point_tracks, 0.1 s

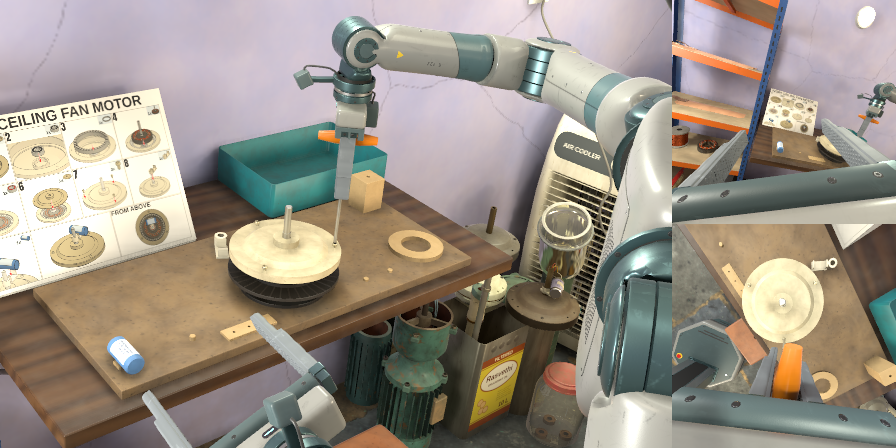R 11 -63 1571, -10 87 48, 2 -48 88, 23. L -134 150 969, -54 -39 75, 78 -56 28, 128. Base. Camera 920, 10 -87 -48
0: (348.4, 122.3, 1.514)
1: (341.0, 192.3, 1.553)
2: (341.3, 181.1, 1.590)
10: (262.9, 426.9, 0.879)
11: (264.5, 323.4, 0.989)
12: (150.2, 407.1, 0.948)
base: (0.000, 0.000, 0.000)

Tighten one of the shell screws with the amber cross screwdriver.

0: (348.1, 123.8, 1.514)
1: (335.2, 190.6, 1.561)
2: (346.1, 185.5, 1.582)
10: (263.0, 426.7, 0.880)
11: (264.6, 323.2, 0.990)
12: (150.3, 406.8, 0.949)
